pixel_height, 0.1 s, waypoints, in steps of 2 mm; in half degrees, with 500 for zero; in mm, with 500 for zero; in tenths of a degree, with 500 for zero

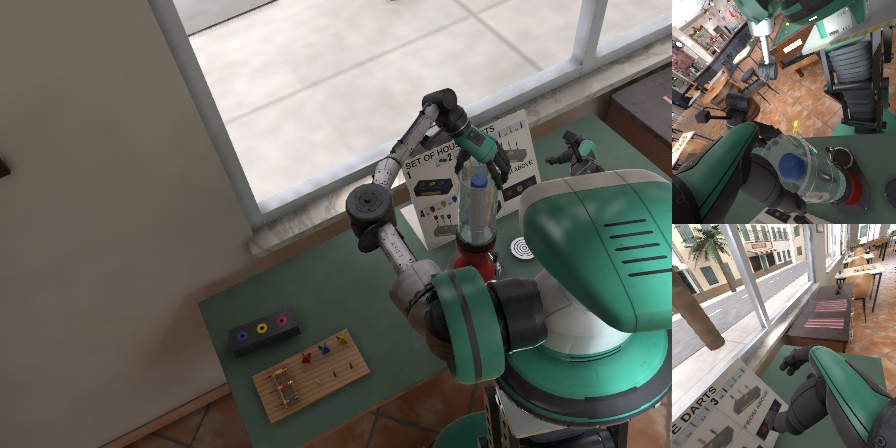R 408 1197 1081, -43 64 63, 82 0 57, 63, tips 15 8 124, 24 85 126, 7 86 125, -10 40 66, -22 39 59. L 175 1112 953, 1 100 1, -85 0 52, 93, tips 14 5 125, 22 -105 124, 4 -101 126, -12 -98 121, -28 -105 101. Base. Camera 2325, -12 79 60, 99 15 0

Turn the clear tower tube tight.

R559151564500500500499t500500500m500500500r500500500l501501499 L476176605499532500485t500456500i498528504m501520500r500500500l500500500 B500500500
